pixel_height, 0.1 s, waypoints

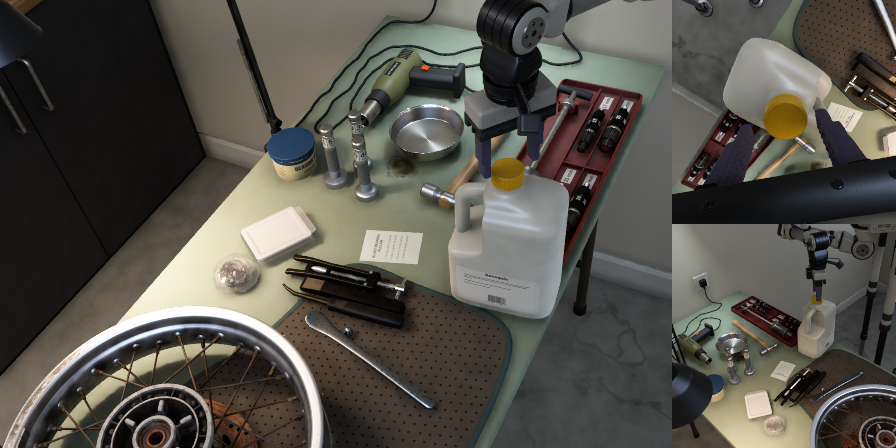R 134 743 792, 0 100 1, -94 1 -33, 64. Camera 1031, -11 72 68, 99 15 0

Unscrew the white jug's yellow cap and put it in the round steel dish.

R508167272500501500500
